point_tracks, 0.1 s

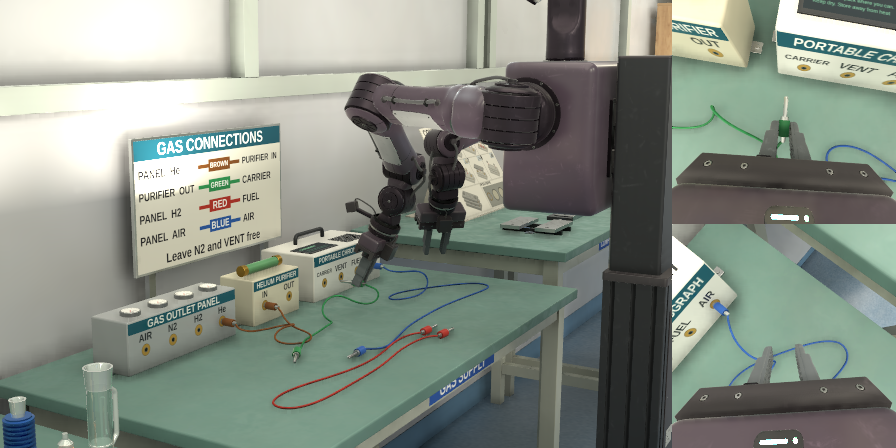R 239 59 2345, -9 82 56, 98 -4 21, 31. L 54 125 2173, -38 86 34, 46 -15 88, 14. Base. Camera 1307, 0 -98 -17
0: (440.7, 206.3, 2.278)
1: (423.3, 247.9, 2.340)
2: (443.6, 246.9, 2.351)
10: (379.9, 233.0, 2.132)
11: (362.2, 277.2, 2.188)
12: (355.5, 280.2, 2.158)
base: (0.000, 0.000, 0.000)

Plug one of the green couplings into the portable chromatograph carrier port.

0: (440.6, 206.4, 2.278)
1: (423.2, 248.0, 2.340)
2: (443.4, 247.0, 2.351)
10: (372.4, 235.9, 2.157)
11: (355.2, 279.7, 2.211)
12: (350.7, 281.5, 2.194)
